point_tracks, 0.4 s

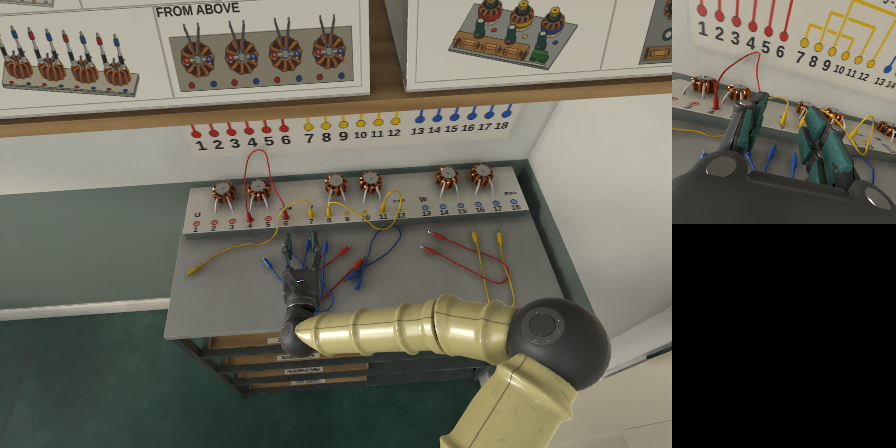R -82 49 972, -4 -79 61, 100 -3 3, 50. Base. Camera 965, -3 -54 -84
0: (300.4, 287.5, 0.899)
1: (286.5, 243.7, 0.971)
2: (315.4, 242.7, 0.973)
base: (0.000, 0.000, 0.000)

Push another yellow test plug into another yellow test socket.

0: (258.6, 275.0, 0.853)
1: (257.4, 239.0, 0.952)
2: (286.3, 245.3, 0.954)
base: (0.000, 0.000, -0.001)
